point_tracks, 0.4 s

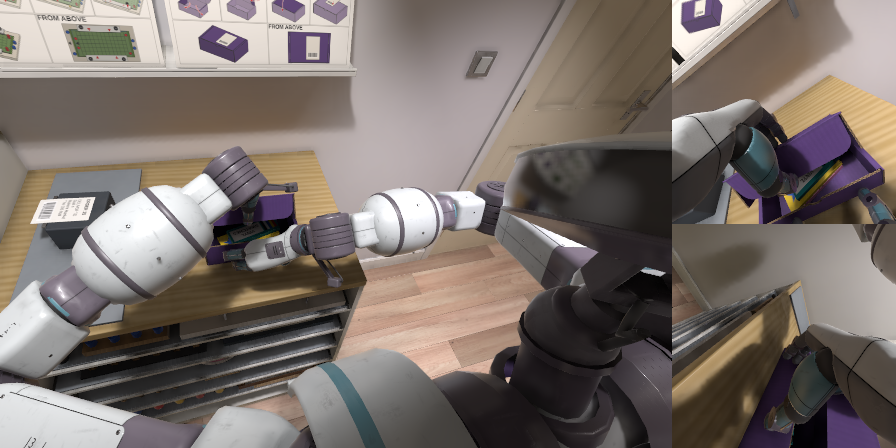R -185 73 842, -34 3 94, -92 19 -34, 101, tips 21 -2 153, 30 118 155, 6 120 154. L -218 -45 822, -17 58 80, 27 81 -53, 59, tips 22 -18 153, 30 -97 154, 6 -98 154. Base. Camera 1630, 14 -66 -74
0: (267.3, 255.5, 0.729)
1: (283.9, 247.6, 0.863)
2: (234.8, 258.3, 0.822)
3: (0.021, -0.002, 0.153)
4: (0.030, 0.118, 0.155)
5: (0.006, 0.120, 0.154)
10: (242.1, 169.2, 0.726)
11: (246.5, 217.5, 0.801)
12: (242.3, 191.8, 0.842)
13: (0.022, -0.018, 0.153)
14: (0.030, -0.097, 0.154)
15: (0.006, -0.098, 0.154)
base: (0.000, 0.000, 0.000)

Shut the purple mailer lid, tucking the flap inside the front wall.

0: (267.5, 256.8, 0.727)
1: (284.0, 248.7, 0.861)
2: (235.0, 259.3, 0.820)
4: (0.030, 0.119, 0.155)
5: (0.005, 0.120, 0.155)
10: (242.9, 178.0, 0.726)
11: (246.4, 219.9, 0.812)
12: (243.1, 198.7, 0.841)
13: (0.022, -0.024, 0.153)
14: (0.030, -0.094, 0.154)
15: (0.006, -0.097, 0.154)
